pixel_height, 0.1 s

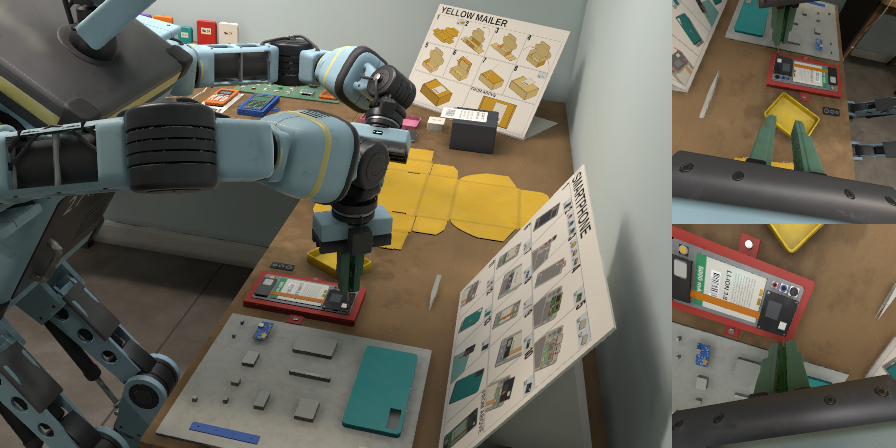R 46 604 923, 0 100 0, 95 0 32, 8. L 77 549 1136, -21 70 -69, -95 0 30, 20. Base. Camera 676, 2 48 88, 100 -4 0

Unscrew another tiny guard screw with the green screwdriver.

R348283069500445500492 L365191127 B500500500
